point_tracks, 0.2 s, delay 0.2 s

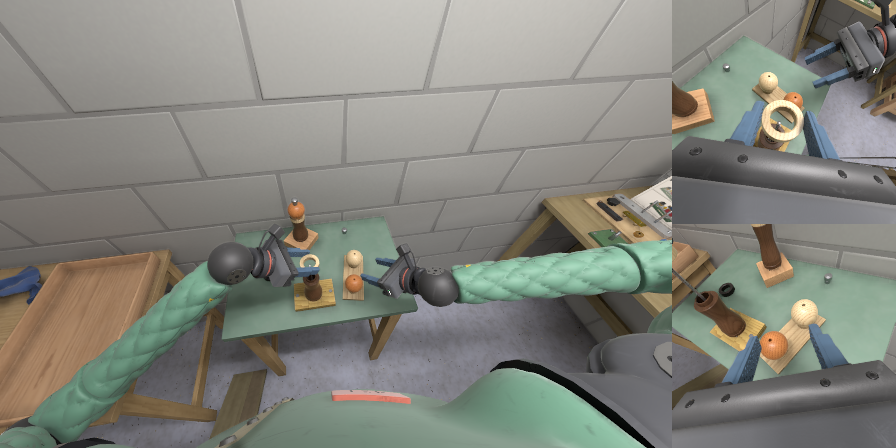R 109 135 735, -60 -5 80, 67 -57 48, 63. L -71 101 661, 70 9 70, 48 67 -57, 51. Head -9 49. Camera 789, 0 -65 -76
0: (405.1, 277.3, 0.640)
1: (363.0, 277.7, 0.716)
2: (379.8, 259.4, 0.755)
10: (268.0, 261.5, 0.576)
11: (314.0, 271.2, 0.640)
12: (302.9, 251.0, 0.681)
head: (-0.153, 0.862)

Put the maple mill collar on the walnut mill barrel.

0: (405.1, 277.3, 0.640)
1: (363.0, 277.8, 0.715)
2: (379.8, 259.5, 0.755)
10: (272.7, 273.9, 0.623)
11: (314.3, 280.3, 0.690)
12: (305.3, 263.6, 0.725)
